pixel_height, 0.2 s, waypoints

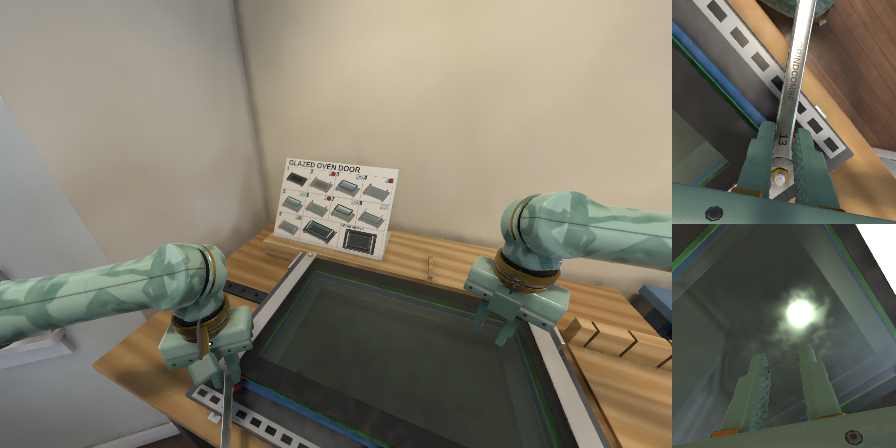R 263 349 241, 0 100 0, 69 0 -72, 24. L -182 406 197, 4 100 -9, -96 1 -27, 16. Base. Head 0 30. Camera 536, 0 50 87, 100 0 0

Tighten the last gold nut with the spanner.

R489329187 L225375130500503500484 B500500500
